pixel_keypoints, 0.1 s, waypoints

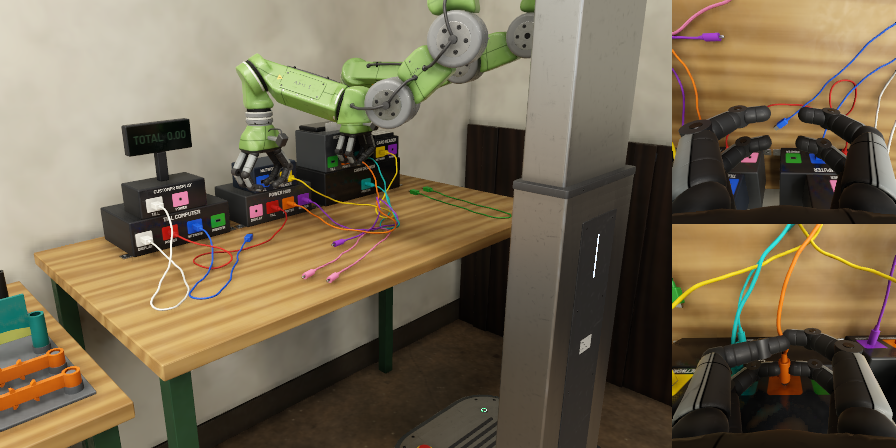R 59 -172 1687, 2 95 32, -74 23 -63, 0, tips 15 -1 128, 18 6 132, -18 11 129, -18 -10 128. L -165 -79 1330, 2 95 31, -75 22 -62, 27, tips 18 21 131, 18 -21 131, -18 -21 131, -18 21 131. Base. Camera 477, -2 -95 -31

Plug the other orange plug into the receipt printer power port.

R517348503521407505514410501t505524476i500460454m500463466r500536466 L424369501417451500437444503t500501500i500499500m500499500r500501500 B500500500
